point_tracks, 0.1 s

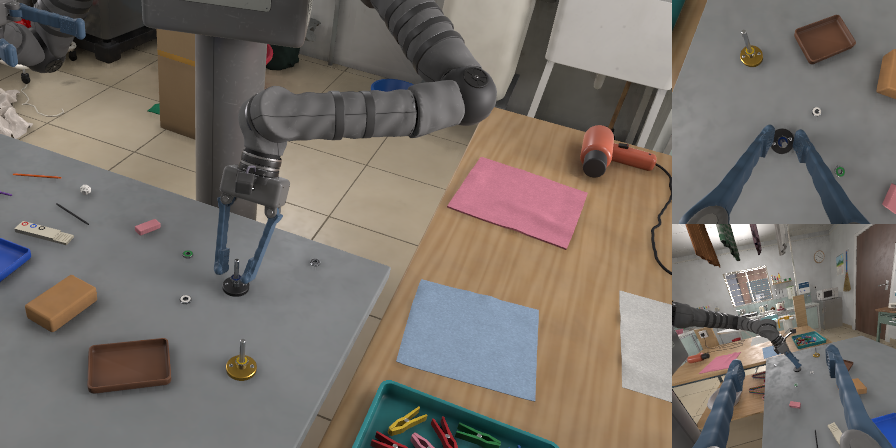R -463 -292 1070, 87 42 -27, -47 50 -72, 124. L -162 73 1082, -25 95 20, -94 -29 20, 30. Camera 1539, 12 -80 -59
0: (-10.1, 14.6, 1.103)
1: (78.3, 26.6, 1.122)
2: (7.2, 54.2, 1.018)
10: (251.3, 197.0, 1.059)
11: (220.6, 263.4, 1.087)
12: (248.8, 272.7, 1.077)

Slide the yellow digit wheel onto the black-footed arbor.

10: (253.0, 178.1, 1.030)
11: (221.4, 246.7, 1.059)
12: (250.3, 256.2, 1.049)
